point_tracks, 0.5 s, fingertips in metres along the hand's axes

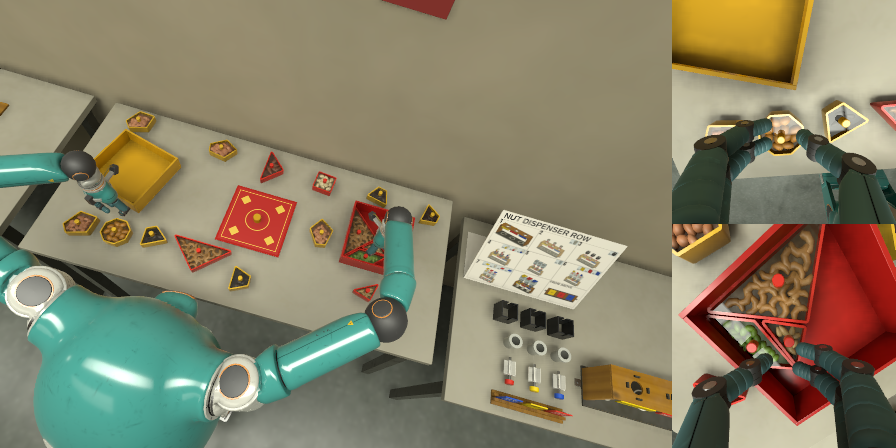R 136 73 1248, -12 36 92, 76 -56 32, 22, tips 0 -21 145, 12 21 146, -12 17 145. L -651 -43 1149, -14 42 90, 92 39 -4, 26, tips 0 22 146, 12 -21 146, -12 -20 146. Base. Camera 1208, 14 -42 -89
0: (386.9, 233.3, 1.137)
1: (372.8, 249.8, 1.241)
2: (382.5, 242.1, 1.254)
3 thumb: (0.000, -0.021, 0.145)
4 index: (0.012, 0.021, 0.146)
5 middle: (-0.012, 0.017, 0.145)
10: (97.3, 188.2, 1.041)
11: (120.9, 211.4, 1.148)
12: (107.0, 205.3, 1.150)
13 thumb: (0.000, 0.022, 0.146)
14 index: (0.012, -0.021, 0.146)
15 middle: (-0.012, -0.020, 0.146)
base: (0.000, 0.000, 0.000)

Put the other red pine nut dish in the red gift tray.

0: (383.1, 262.9, 1.089)
1: (367.2, 278.6, 1.190)
2: (379.7, 272.2, 1.204)
4 index: (0.012, 0.022, 0.146)
5 middle: (-0.012, 0.020, 0.146)
10: (97.4, 188.2, 1.042)
11: (121.0, 211.5, 1.149)
12: (107.0, 205.4, 1.151)
13 thumb: (0.000, 0.023, 0.145)
15 middle: (-0.012, -0.021, 0.146)
